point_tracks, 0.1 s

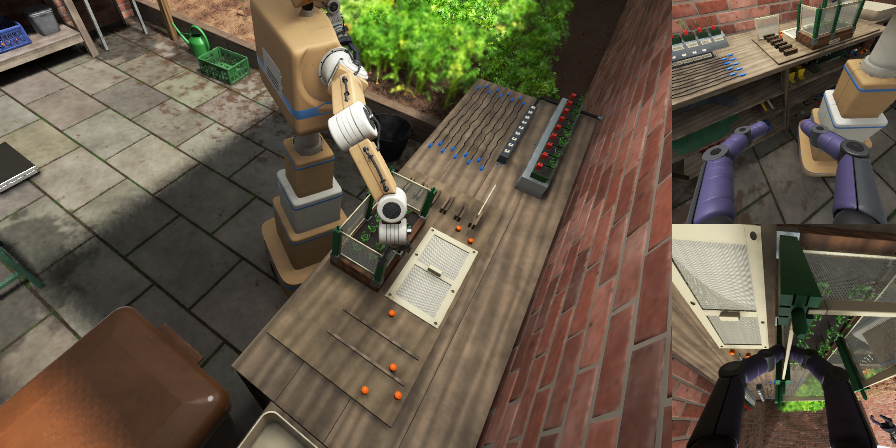R 187 62 1065, 20 19 96, -83 -48 27, 0, tips 0 -6 145, 0 10 146. L 71 -793 1673, 35 93 -5, -90 32 -30, 38, tips 0 28 146, 0 -27 146. Base. Camera 1073, 4 -61 -79
0: (393.7, 237.4, 0.949)
1: (398.0, 244.6, 1.062)
2: (392.3, 241.4, 1.067)
3: (0.000, -0.006, 0.145)
4: (0.000, 0.010, 0.146)
10: (340.9, 38.8, 1.679)
11: (344.3, 62.0, 1.664)
12: (354.8, 59.9, 1.681)
13: (0.000, 0.028, 0.146)
14: (0.000, -0.027, 0.146)
base: (0.000, 0.000, 0.000)

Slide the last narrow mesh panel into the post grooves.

0: (393.7, 237.3, 0.949)
1: (399.3, 245.3, 1.061)
2: (390.9, 240.5, 1.068)
3: (0.000, -0.015, 0.145)
4: (0.000, 0.017, 0.146)
10: (341.0, 38.8, 1.679)
11: (344.3, 62.1, 1.664)
12: (354.9, 59.9, 1.681)
14: (0.000, -0.028, 0.147)
